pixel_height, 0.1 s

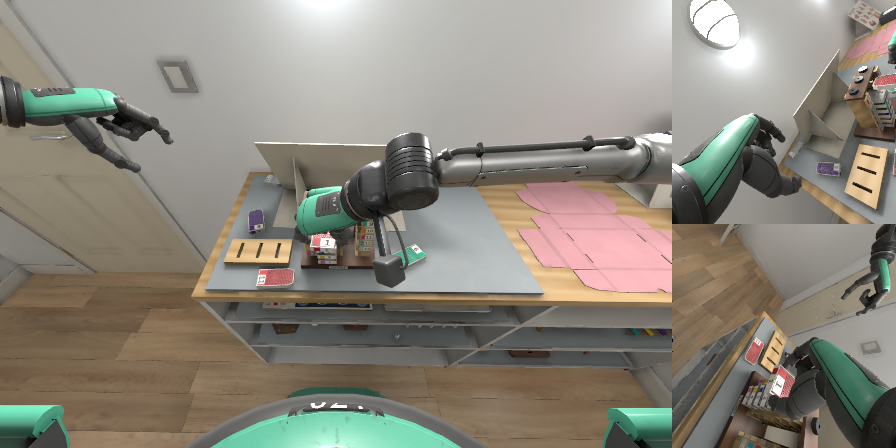R -24 327 258, 1 95 32, -100 -1 8, 27, tips 15 17 124, 15 74 125, 7 45 63, -10 42 56, -22 42 51. L -338 209 370, 22 94 26, -61 34 -71, 38, tips 15 -10 124, 16 -83 126, 6 -43 74, -10 -40 66, -21 -39 59. Base. Head 0 45. Camera 544, 0 74 68, 100 0 0

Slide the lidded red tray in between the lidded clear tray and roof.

R322243206500496501485t501521496i502480496m500500500r500500501l500500500 L148150335500500500499t500500500i500500500m500500500r500500499l500500500 B500500500
